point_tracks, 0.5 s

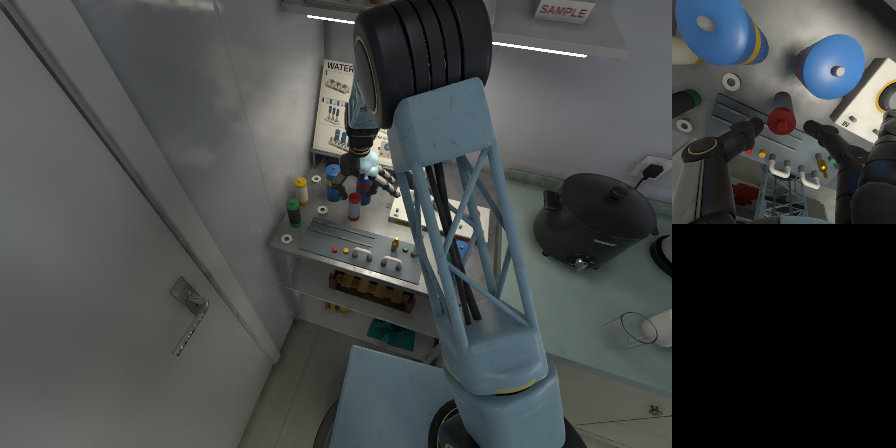R 66 -100 999, 0 60 80, 99 -9 6, 54, tips 0 -40 176, 30 125 157, 0 37 178, -30 125 156. Base. Camera 1674, 0 -59 -81
0: (357.4, 164.8, 0.902)
1: (344.2, 193.3, 0.996)
2: (366.6, 191.4, 1.001)
3: (0.000, -0.040, 0.176)
4: (0.030, 0.125, 0.157)
5: (0.000, 0.037, 0.178)
6: (-0.030, 0.125, 0.156)
base: (0.000, 0.000, 0.000)

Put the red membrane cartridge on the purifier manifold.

0: (357.1, 171.6, 0.923)
1: (344.1, 198.9, 1.017)
2: (366.1, 197.0, 1.022)
4: (0.030, 0.124, 0.158)
6: (-0.030, 0.126, 0.156)
